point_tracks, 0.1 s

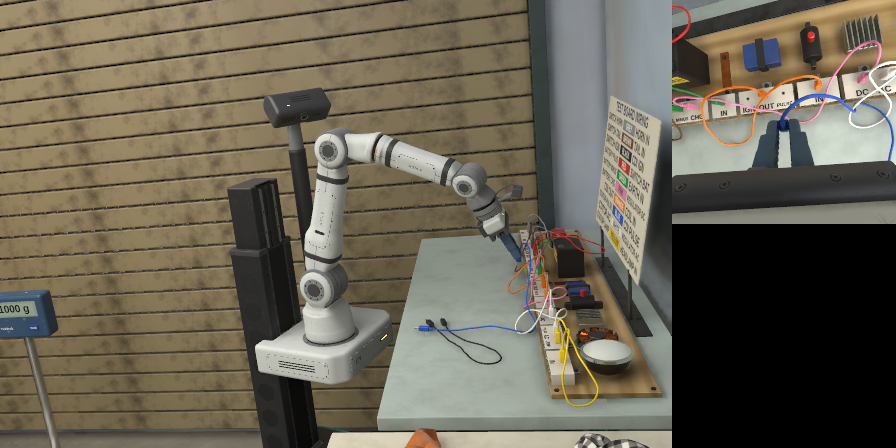R 454 71 1763, 56 80 21, -22 39 -89, 11. Base. Camera 1534, -12 -96 -25
0: (490.4, 213.1, 1.738)
1: (514.8, 248.7, 1.777)
2: (515.0, 253.9, 1.749)
base: (0.000, 0.000, 0.000)

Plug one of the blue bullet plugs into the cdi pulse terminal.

0: (501.5, 223.9, 1.748)
1: (533.6, 254.7, 1.774)
2: (534.9, 257.5, 1.755)
